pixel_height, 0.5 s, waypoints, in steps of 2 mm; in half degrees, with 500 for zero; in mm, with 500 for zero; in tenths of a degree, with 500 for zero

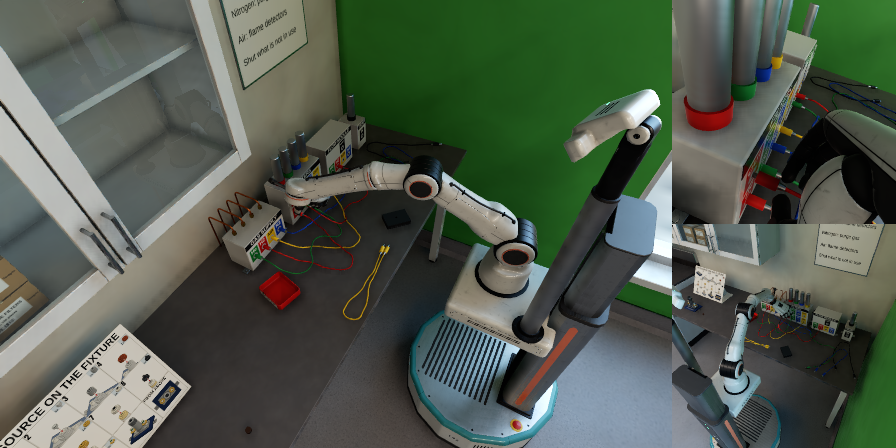R -209 1114 1127, -29 94 17, 52 1 86, 7, tips 25 47 154, 25 87 157, 9 62 105, -14 57 94, -30 56 84. Base. Camera 2049, -5 73 68, 100 7 0

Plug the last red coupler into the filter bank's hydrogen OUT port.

R300205469500500500494t500506500i501494500m500500500r500500500l500500500 B500500500
